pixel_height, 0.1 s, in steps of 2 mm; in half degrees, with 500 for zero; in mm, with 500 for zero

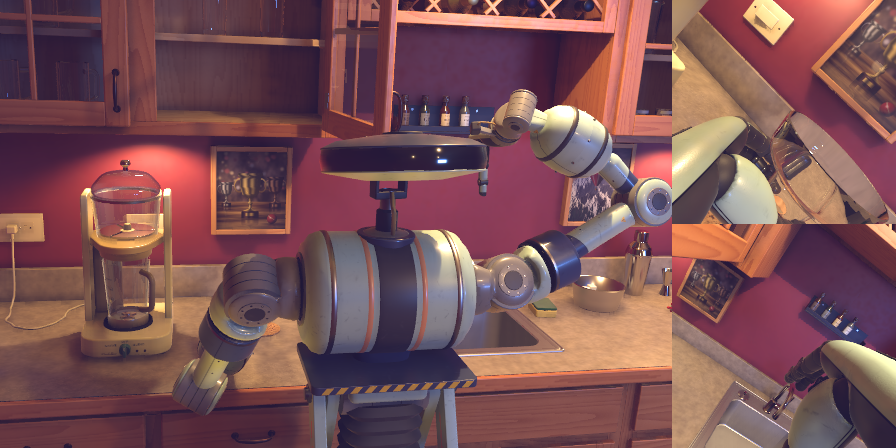R 305 268 1483, -5 96 29, -18 -30 94, 96, tips 15 -12 123, 21 106 124, 4 106 125, -13 107 122. L -174 702 1845, 56 23 80, 82 -1 -57, 36, tips 16 -20 124, 21 -74 126, 4 -68 124, -13 -66 122. Camera 1709, 1 25 97, 100 -4 0

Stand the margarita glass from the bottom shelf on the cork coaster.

R473176721 L262298504500500500498t500500500i500500500m500500500r500500500
